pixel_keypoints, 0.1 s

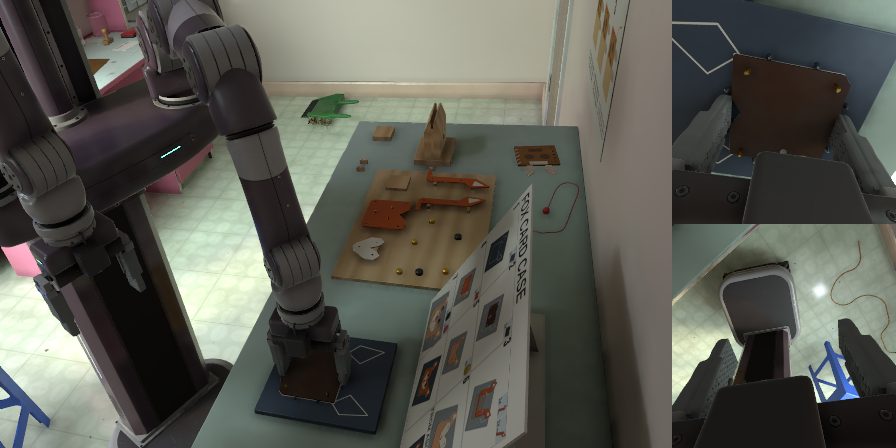R -322 108 808, 11 80 59, -65 50 -57, 94. L -35 230 923, 11 81 58, -96 -7 28, 91. Base. Camera 746, -11 -80 -59

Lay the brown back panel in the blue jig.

R236512500303580500231651500 L466634499444707500512722498 B500500500
